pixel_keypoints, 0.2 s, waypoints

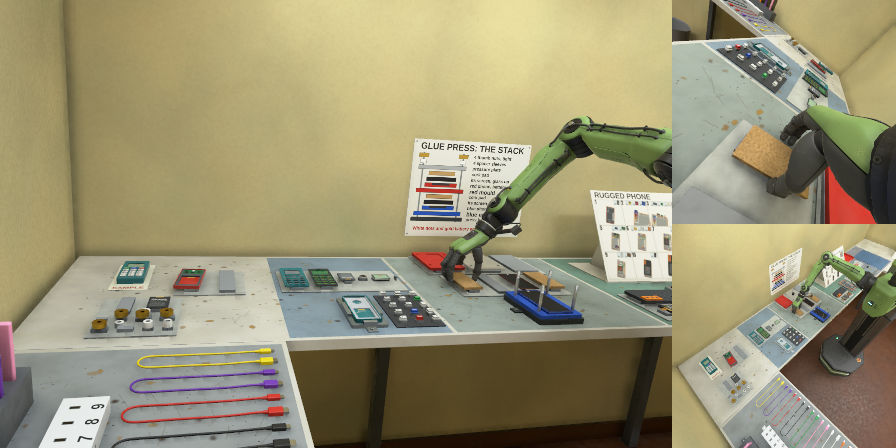R 359 151 1437, -9 97 23, -96 -3 -26, 63, tips 15 8 124, 24 86 125, 6 86 125, -10 40 66. Base. Camera 478, 7 -97 -23

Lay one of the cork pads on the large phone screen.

R630517499639578500610578499t500500500i500500500m500500500r500500500 B500500500
